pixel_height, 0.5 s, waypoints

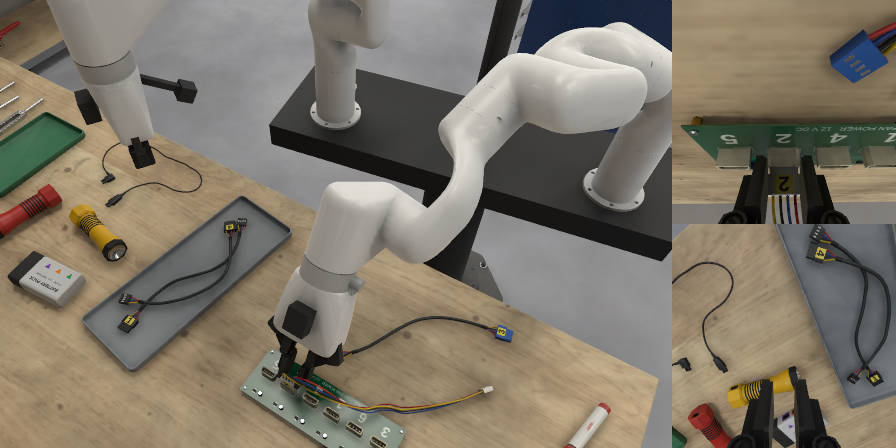R -310 581 622, 0 100 0, 42 0 -91, 14. L -59 736 330, -29 83 -47, 84 -1 -54, 22. Camera 785, 0 78 63, 100 0 0

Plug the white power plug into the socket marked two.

R139149205500499500500 L300371019503500497479
